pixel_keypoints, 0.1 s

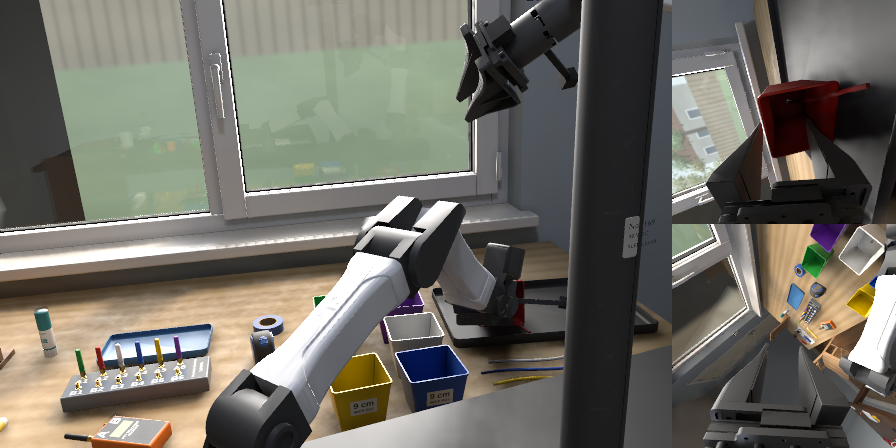R 195 -174 841, -73 48 49, 18 82 -54, 40. L 316 132 1106, 5 3 100, 1 100 -3, 56. Camera 547, -7 -95 -29

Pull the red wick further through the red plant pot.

R704247500624302500637344500 L684604471667626474667565474
